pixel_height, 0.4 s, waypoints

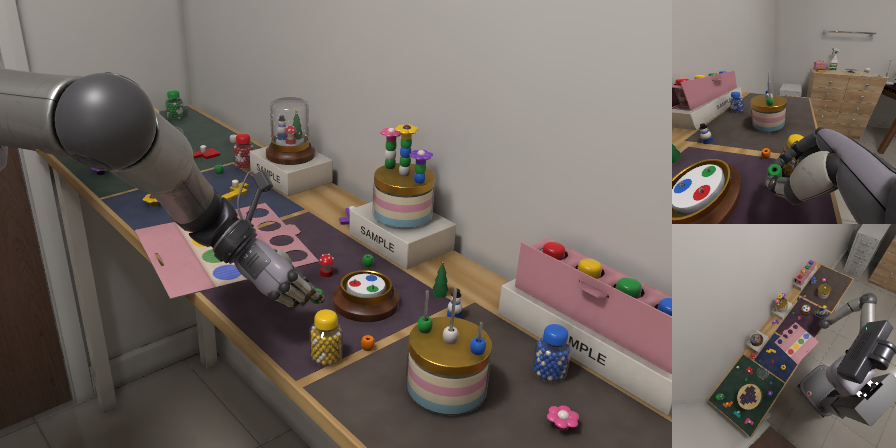R -27 545 820, 65 71 27, 39 0 -92, 5, tips 12 26 104, 14 50 106, 6 37 54, -9 35 49. Base. Camera 609, 0 47 88, 100 -1 0

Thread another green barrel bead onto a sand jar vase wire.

R366287122500479501495t503515495i501486495m500501499r500500500 B500500500
